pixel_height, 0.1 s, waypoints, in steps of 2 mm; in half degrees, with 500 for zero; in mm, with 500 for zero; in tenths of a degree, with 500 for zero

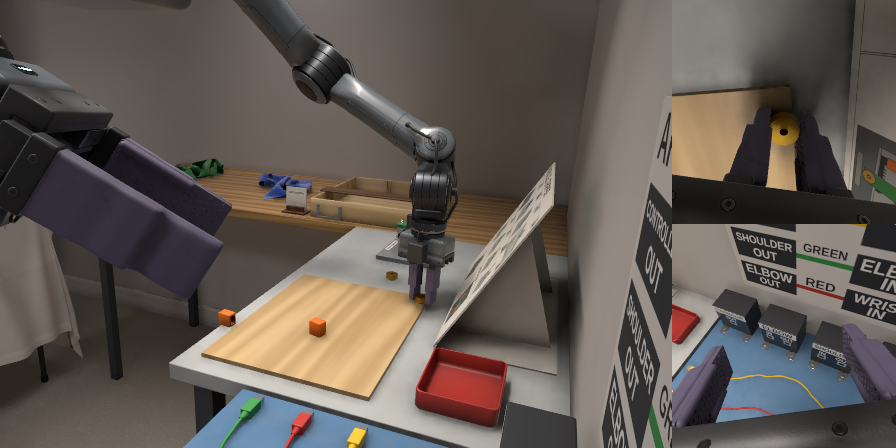R -72 85 266, 83 55 8, 15 -9 -98, 94. L 181 417 951, 0 100 0, 79 0 -61, 24. Base. Camera 1263, 1 28 96, 100 -3 0

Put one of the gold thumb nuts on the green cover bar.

R194232589 L424265451500500500476 B500500500
